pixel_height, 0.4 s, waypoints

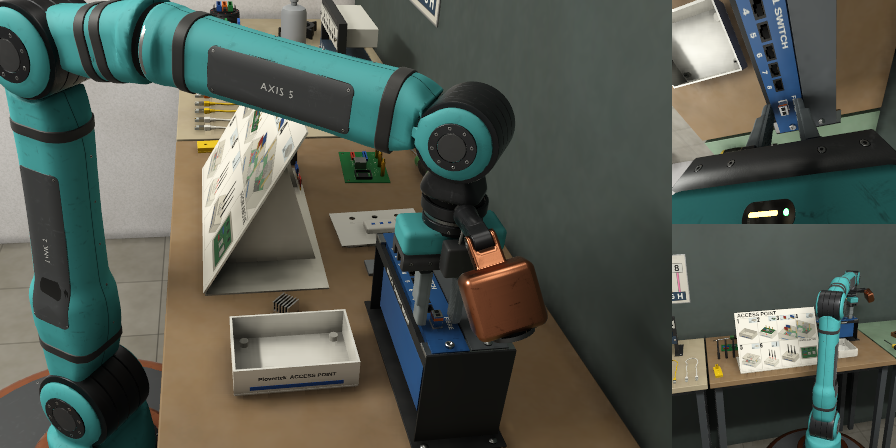R 142 504 664, 0 100 0, 99 0 16, 30. Base. Camera 660, 2 51 86, 100 -5 0

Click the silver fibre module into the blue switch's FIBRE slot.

R439293180500500500500 B500500500
